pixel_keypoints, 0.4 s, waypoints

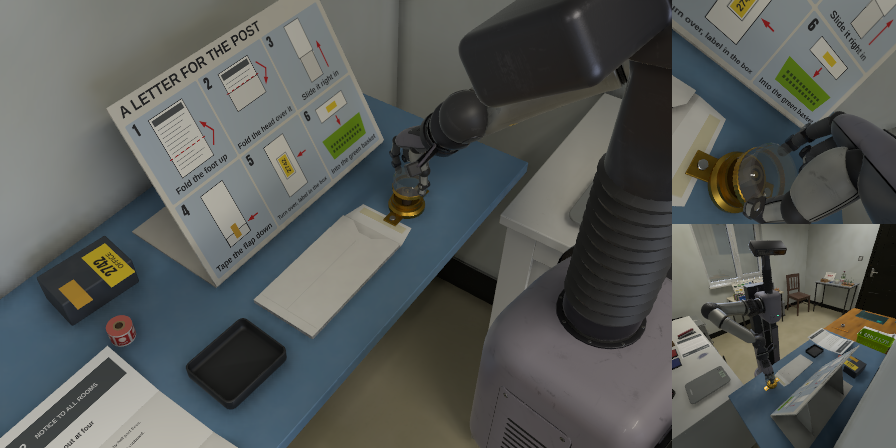R 116 -73 1163, 4 69 72, -54 -59 60, 32, tips 13 8 105, 13 68 106, 5 38 53, -9 37 47. Base. Camera 846, -4 -70 -72

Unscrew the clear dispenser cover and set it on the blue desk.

R606304518603408519599385514t502522497i502478496m500500501r500500500 B501500500
